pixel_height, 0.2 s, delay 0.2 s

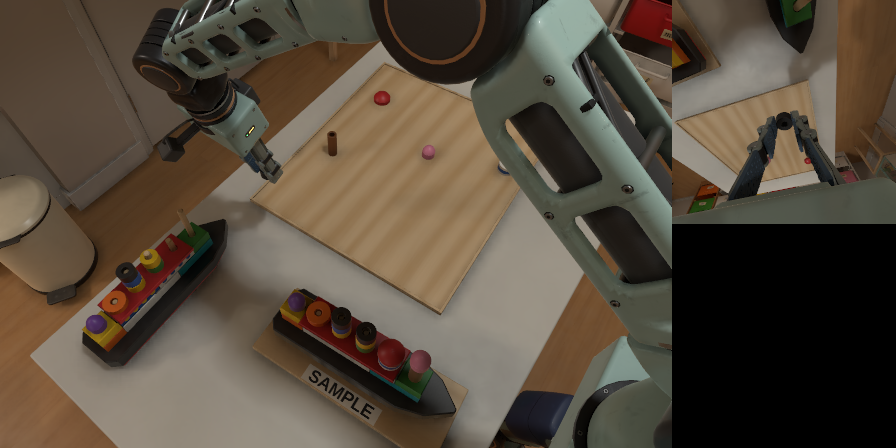R -131 598 510, 19 95 24, -79 0 61, 26. Base. Camera 767, -2 83 55, 100 2 0

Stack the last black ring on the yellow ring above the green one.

R207188187500497500488 B500500500
